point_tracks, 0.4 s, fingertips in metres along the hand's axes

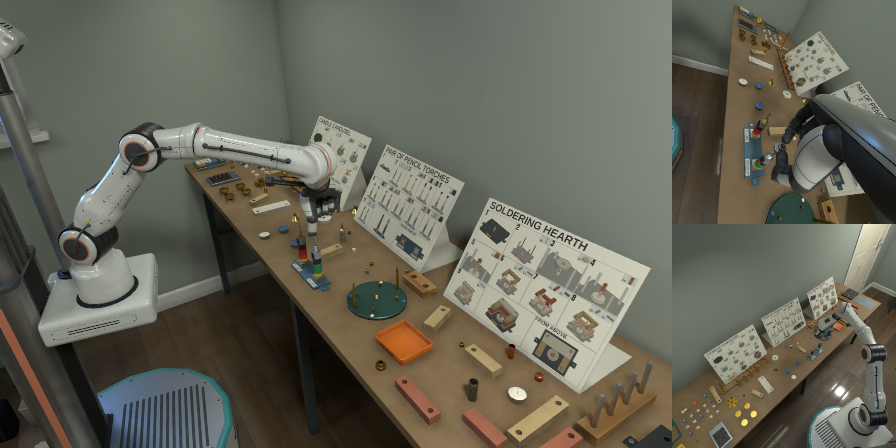R -63 18 1332, 1 88 48, 4 -48 87, 6, tips 24 46 155, 25 84 157, 9 64 89, -15 60 80, -31 59 73. Base. Camera 827, -7 -88 -48
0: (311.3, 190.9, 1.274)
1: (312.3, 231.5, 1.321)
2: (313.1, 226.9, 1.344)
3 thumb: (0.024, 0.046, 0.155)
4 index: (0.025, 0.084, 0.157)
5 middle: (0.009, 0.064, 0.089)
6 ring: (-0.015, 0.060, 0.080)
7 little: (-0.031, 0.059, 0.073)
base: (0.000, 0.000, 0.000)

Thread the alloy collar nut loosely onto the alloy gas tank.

0: (311.8, 194.5, 1.280)
1: (312.7, 234.3, 1.328)
2: (313.3, 230.9, 1.346)
3 thumb: (0.025, 0.055, 0.152)
4 index: (0.027, 0.075, 0.153)
5 middle: (0.009, 0.063, 0.090)
6 ring: (-0.015, 0.061, 0.079)
7 little: (-0.030, 0.058, 0.074)
